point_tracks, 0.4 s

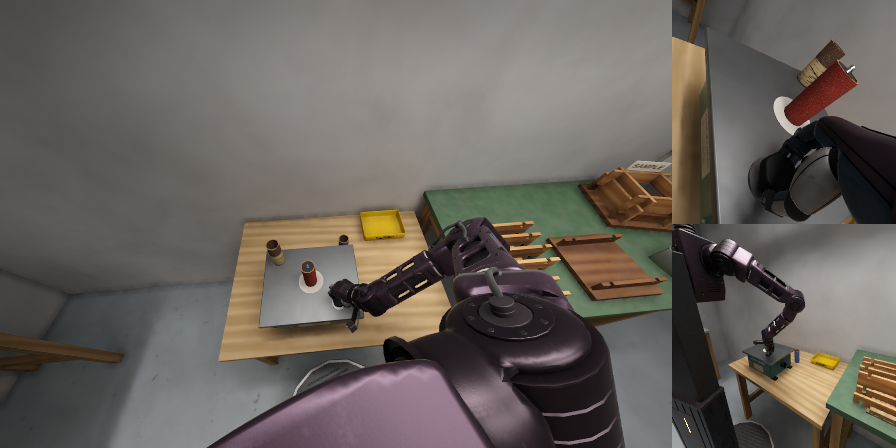R 13 251 735, 0 60 80, -76 -52 39, 34, tips 12 18 104, 18 65 105, 3 64 105, -11 61 103, -23 62 92. Base. Head -25 53. Camera 928, 0 -60 -80
0: (339.6, 286.1, 0.638)
1: (345.4, 305.1, 0.724)
2: (332.8, 294.3, 0.745)
3: (0.012, 0.018, 0.104)
4: (0.018, 0.065, 0.105)
5: (0.003, 0.064, 0.105)
6: (-0.011, 0.061, 0.103)
7: (-0.023, 0.062, 0.092)
base: (0.000, 0.000, 0.000)
head: (-0.434, 0.929)

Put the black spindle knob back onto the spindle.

0: (340.0, 278.8, 0.596)
1: (344.1, 298.2, 0.685)
2: (334.6, 290.2, 0.700)
3: (0.016, 0.051, 0.092)
4: (0.017, 0.041, 0.099)
5: (0.004, 0.052, 0.102)
6: (-0.011, 0.058, 0.103)
7: (-0.023, 0.059, 0.092)
